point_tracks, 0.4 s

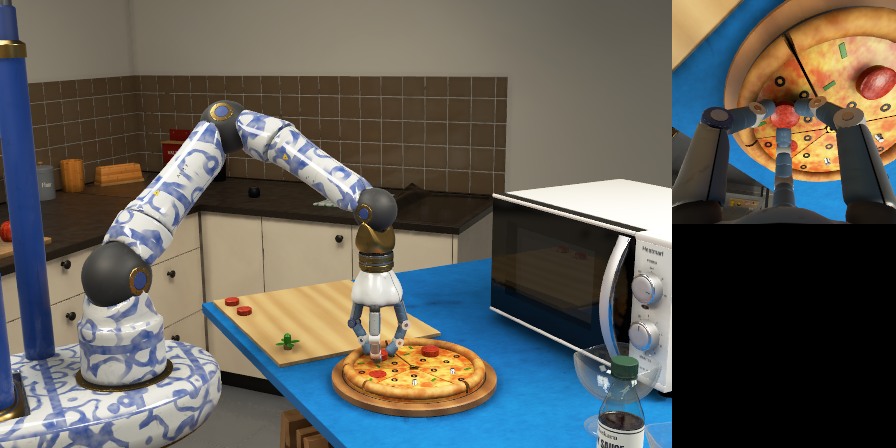R 74 221 1429, 3 97 23, 78 12 -61, 26, tips 0 -19 146, 18 11 146, -19 11 146. Base. Camera 579, -2 -97 -22
0: (375.8, 283.5, 1.402)
1: (366.8, 346.4, 1.443)
2: (388.0, 351.9, 1.415)
3: (0.000, -0.019, 0.146)
4: (0.018, 0.011, 0.146)
5: (-0.019, 0.011, 0.146)
base: (0.000, 0.000, 0.000)

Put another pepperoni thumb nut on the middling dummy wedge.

0: (375.9, 282.4, 1.402)
1: (376.9, 344.7, 1.445)
2: (377.6, 351.3, 1.415)
3: (0.000, -0.009, 0.142)
4: (0.004, 0.005, 0.139)
5: (-0.005, 0.003, 0.139)
